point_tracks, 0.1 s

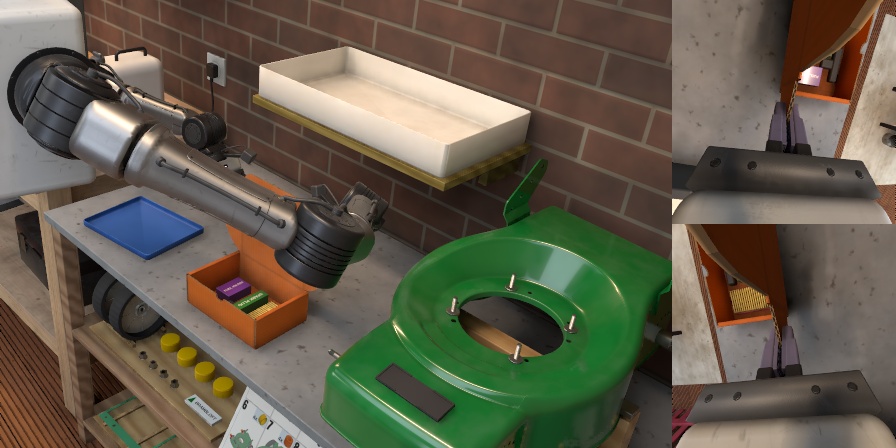R -27 68 1470, -44 56 70, 67 -32 67, 2. L -233 -39 1626, 30 94 15, -67 32 -67, 2. Base. Camera 960, 8 -87 -49
0: (348.3, 223.4, 1.386)
1: (317.4, 259.3, 1.463)
2: (324.9, 255.4, 1.478)
10: (211.2, 152.9, 1.609)
11: (225.2, 206.7, 1.619)
12: (232.8, 203.6, 1.634)
base: (0.000, 0.000, 0.000)

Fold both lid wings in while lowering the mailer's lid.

0: (345.8, 224.8, 1.381)
1: (316.5, 259.5, 1.462)
2: (323.9, 256.1, 1.475)
10: (209.2, 153.6, 1.605)
11: (224.7, 207.0, 1.618)
12: (231.4, 204.0, 1.632)
